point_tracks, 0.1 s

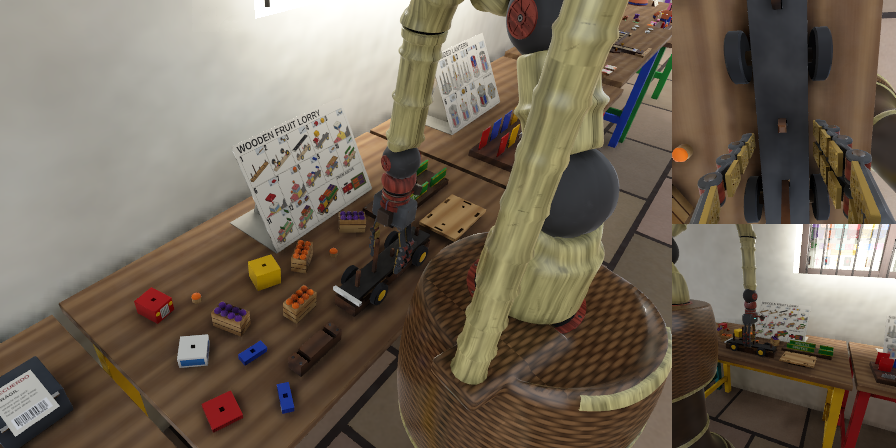R 128 80 1209, -4 78 62, 76 42 -49, 66. Base. Camera 871, 4 -78 -62
0: (392.0, 217.0, 1.135)
1: (372.7, 247.4, 1.230)
2: (401.0, 263.2, 1.188)
base: (0.000, 0.000, 0.000)

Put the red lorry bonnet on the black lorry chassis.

0: (392.2, 216.2, 1.133)
1: (372.8, 246.6, 1.228)
2: (401.1, 262.5, 1.187)
